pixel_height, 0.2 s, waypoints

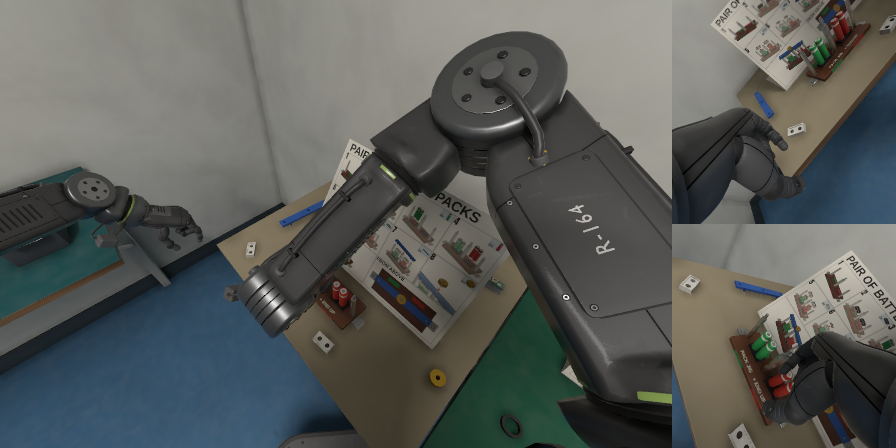R -54 464 244, 0 100 0, 30 0 95, 22, tips 13 15 104, 13 63 105, 5 37 62, -8 34 56, -18 33 50. L -345 480 382, 0 100 0, -87 0 -50, 22, tips 13 -15 104, 13 -63 105, 5 -37 63, -8 -34 56, -18 -33 50. Base. Camera 600, 0 74 68, 100 0 0

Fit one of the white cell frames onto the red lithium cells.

R307293135500500500501t500500500i500500500m500500500r500500499l500500500 L186242120500500500501i500500500m500500499r500500500l500500500 B487533439
